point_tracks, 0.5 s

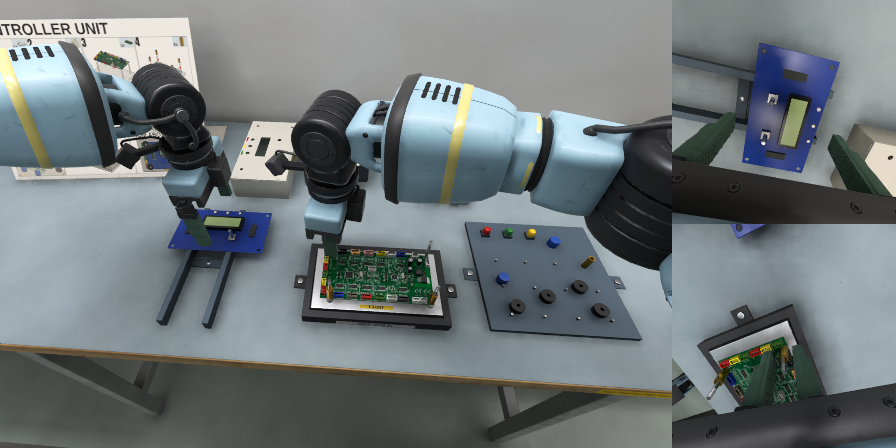R -4 30 533, 1 65 76, 22 -74 63, 21. L -209 -19 570, 0 65 76, 8 -76 65, 105. Base. Head 4 50. Camera 1291, 0 -64 -77
0: (330.7, 187.2, 0.441)
1: (329.3, 251.6, 0.520)
2: (335.1, 231.9, 0.545)
10: (191.1, 156.3, 0.479)
11: (224.4, 187.1, 0.610)
12: (201.6, 240.9, 0.529)
base: (0.000, 0.000, 0.000)
head: (0.071, 0.871)

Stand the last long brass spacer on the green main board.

0: (333.7, 165.7, 0.413)
1: (331.7, 237.1, 0.492)
2: (337.7, 217.1, 0.517)
